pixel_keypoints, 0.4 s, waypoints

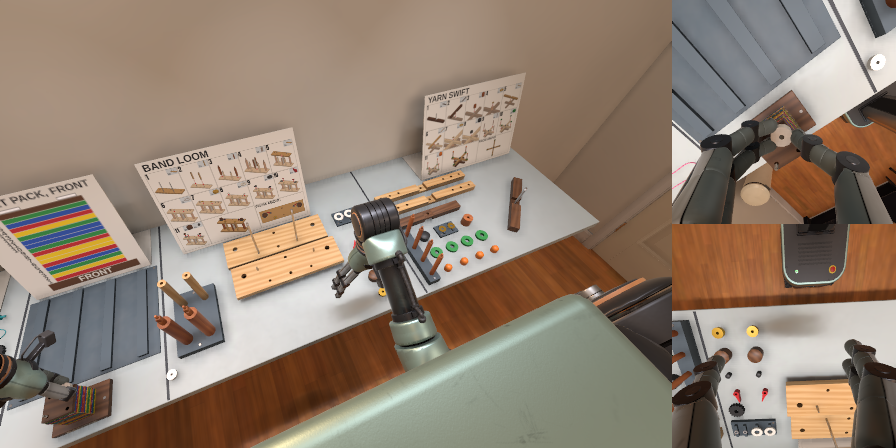R 70 134 715, 0 60 80, -92 30 -23, 126, tips 0 -75 146, 12 74 147, -12 74 147. L -562 340 602, 0 60 80, 95 24 -18, 13, tips 0 15 145, 12 -15 146, -12 -15 146. Base. Camera 787, 0 -60 -80

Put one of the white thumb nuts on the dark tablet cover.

R532541501 L177729500228753495229736505t500491497i500507498m500506498 B500500500
